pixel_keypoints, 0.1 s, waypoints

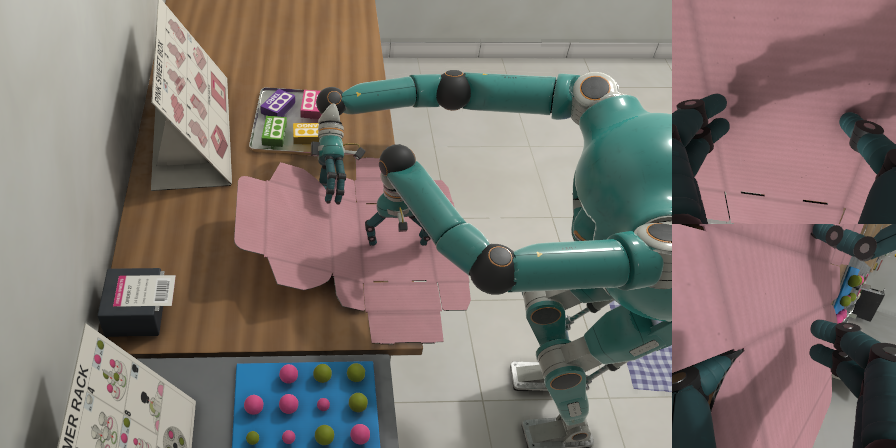R -16 -56 1732, -2 98 -18, 30 -16 -94, 44, tips 0 -31 145, 12 30 146, -12 30 145. L 140 32 1693, 7 67 74, -100 8 2, 96, tips 0 57 145, 12 -56 146, -12 -56 147. Base. Camera 2094, 3 -67 -74

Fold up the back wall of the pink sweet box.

R494384499489462496499456503t500504499i500499500m500499500 L559470505537528505585521504t500500501i500499500m500500499 B499500500
